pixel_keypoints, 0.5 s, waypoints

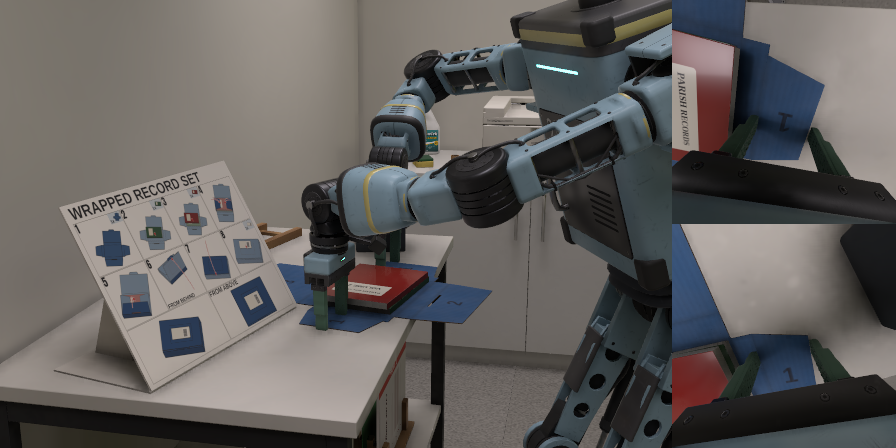R 109 79 1943, 1 97 23, 42 -21 88, 69. L -8 161 1624, 2 96 26, -42 25 -87, 70. Base. Camera 564, -1 -97 -24

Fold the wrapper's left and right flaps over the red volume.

R550470499541562497558545500 L494534503485645502507618504 B500500500
